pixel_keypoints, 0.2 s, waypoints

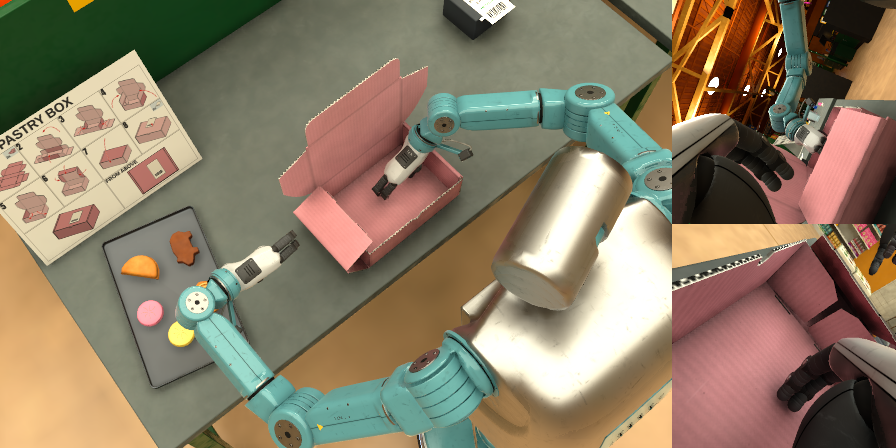R 138 -89 1684, -4 30 95, -78 59 -22, 60, tips 14 8 124, 20 84 125, 5 83 125. L -111 53 1503, 31 -28 91, -73 54 42, 49, tips 15 -15 124, 21 -79 125, 4 -79 125. Base. Camera 1527, -6 -40 -91

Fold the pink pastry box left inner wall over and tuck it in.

R568413508574429507550457508t501502500i501499501m500500500 L422575522436553519461527514t500500500i500500500m500501500 B500500500
